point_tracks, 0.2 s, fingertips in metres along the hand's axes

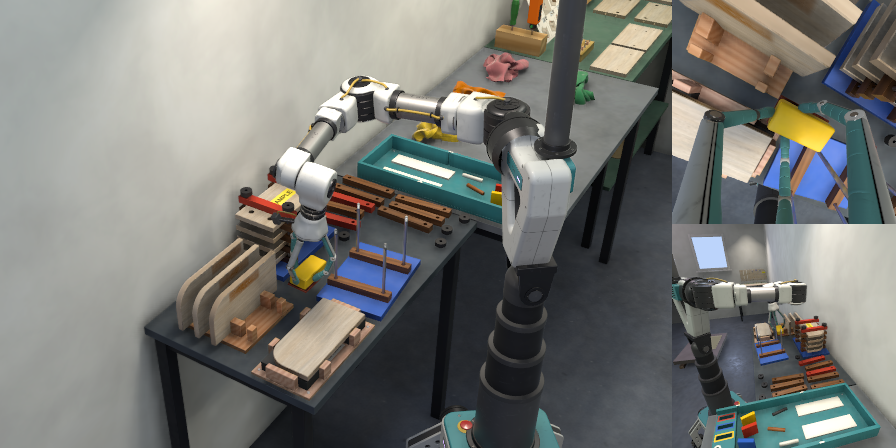R -84 128 2163, -15 76 63, 54 -47 69, 43, tips 0 -22 197, 27 16 198, -26 17 198. Base. Camera 1437, 0 -82 -57
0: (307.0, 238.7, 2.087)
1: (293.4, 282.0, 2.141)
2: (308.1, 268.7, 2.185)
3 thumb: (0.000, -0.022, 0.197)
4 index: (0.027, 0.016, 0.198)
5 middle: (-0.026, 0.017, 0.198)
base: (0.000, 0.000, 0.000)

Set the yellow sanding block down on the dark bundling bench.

0: (301.7, 238.0, 2.128)
1: (290.2, 278.8, 2.187)
2: (301.3, 268.8, 2.221)
3 thumb: (0.000, -0.001, 0.191)
4 index: (-0.033, -0.002, 0.169)
5 middle: (0.030, -0.004, 0.171)
